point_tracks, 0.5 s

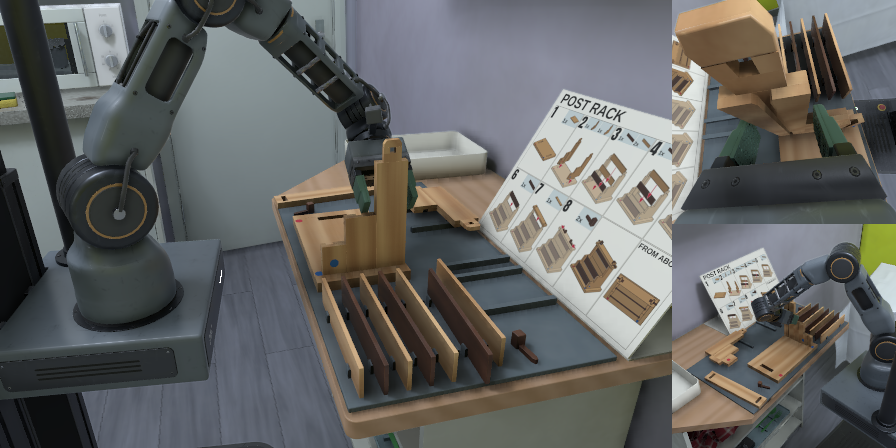R 83 -39 840, 20 86 -47, -97 12 -19, 66. Base. Camera 457, -2 -91 -42
0: (369.8, 139.6, 0.896)
1: (412.4, 195.7, 0.848)
2: (360.8, 201.6, 0.832)
base: (0.000, 0.000, 0.000)

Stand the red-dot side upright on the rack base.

0: (367.0, 115.3, 0.903)
1: (406.7, 171.1, 0.858)
2: (359.2, 176.0, 0.843)
